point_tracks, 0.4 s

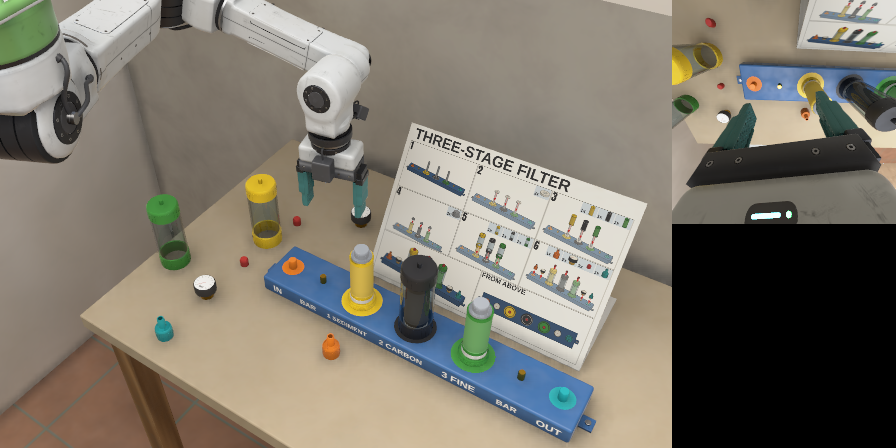R -4 -38 1210, 4 74 67, 93 22 -29, 84. Base. Camera 1002, -3 -74 -68
0: (329.9, 143.4, 1.129)
1: (304.5, 194.2, 1.225)
2: (361.5, 207.4, 1.194)
base: (0.000, 0.000, 0.000)

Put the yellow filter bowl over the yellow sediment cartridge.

0: (292.0, 128.9, 1.184)
1: (268.0, 189.9, 1.257)
2: (325.5, 179.6, 1.273)
